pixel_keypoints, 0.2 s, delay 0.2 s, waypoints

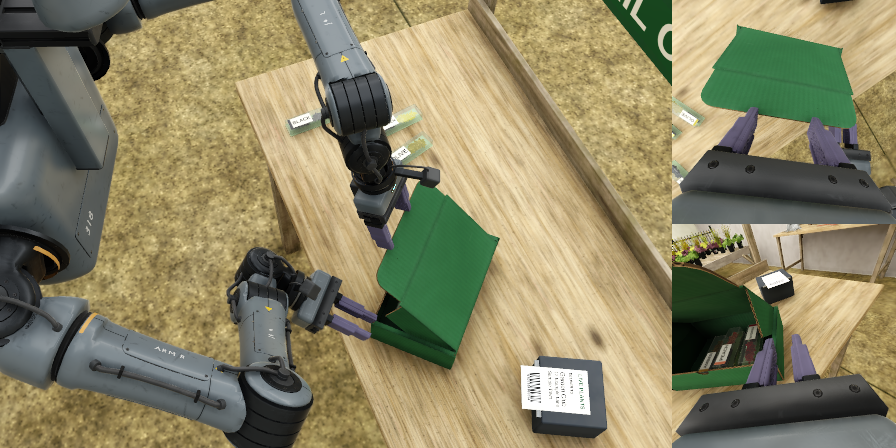R 51 178 1245, 88 46 15, -36 83 -42, 24. L 98 -1 1205, 27 56 78, -40 81 -43, 70. Base. Camera 1289, -2 -48 -88

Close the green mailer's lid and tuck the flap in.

R479666435542674461539712463 L541434499547528500565468498 B500500500
